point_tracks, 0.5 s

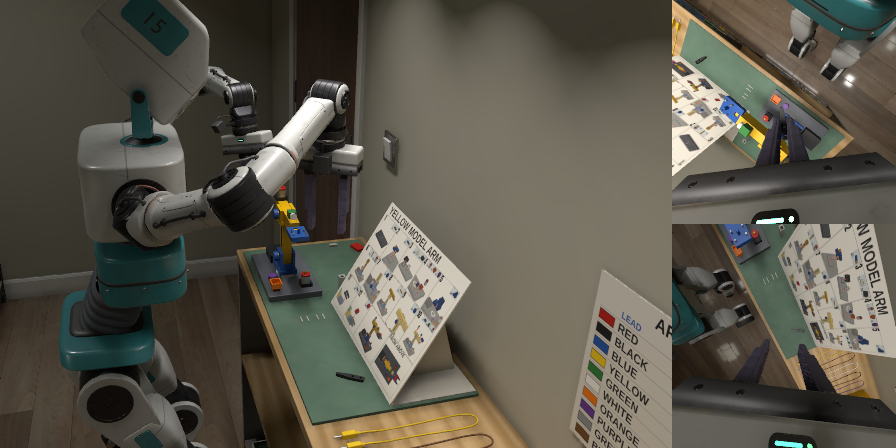R -19 1 1390, -3 91 41, 95 15 -26, 52. L -199 -65 1750, 14 96 22, -86 1 52, 12. Base. Camera 1706, 3 -91 -40
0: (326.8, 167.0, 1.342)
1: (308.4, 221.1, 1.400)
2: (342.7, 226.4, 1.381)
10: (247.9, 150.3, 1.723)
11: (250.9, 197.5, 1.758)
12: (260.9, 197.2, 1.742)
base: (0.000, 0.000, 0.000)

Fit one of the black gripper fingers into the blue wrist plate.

0: (327.0, 167.1, 1.341)
1: (308.5, 221.1, 1.400)
2: (342.8, 226.4, 1.381)
10: (277.5, 154.0, 1.624)
11: (277.5, 203.3, 1.662)
12: (285.8, 202.9, 1.661)
